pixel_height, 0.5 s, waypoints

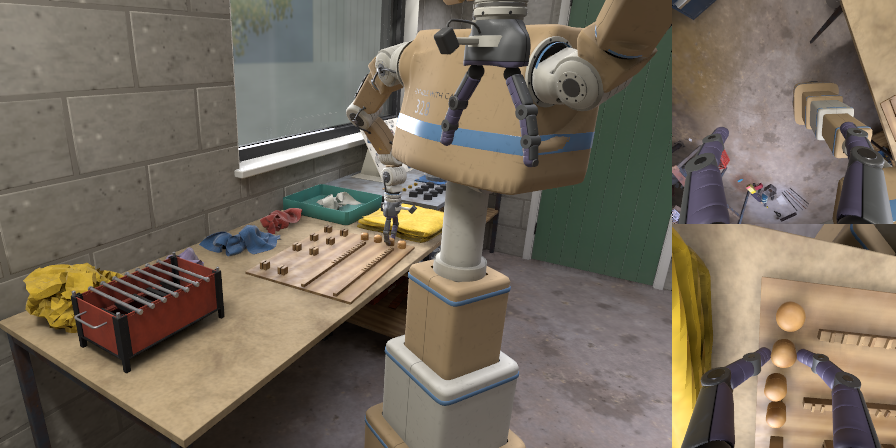R 203 641 1631, 0 100 0, -44 0 -90, 29, tips 0 -23 146, 0 22 147. L 193 112 623, 0 100 0, -46 0 89, 126, tips 0 75 146, 0 -74 147. Base. Camera 672, 0 34 94, 100 -1 0

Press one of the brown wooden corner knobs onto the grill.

R389236040500500500479t500537480i500450467 L484143560 B500500500
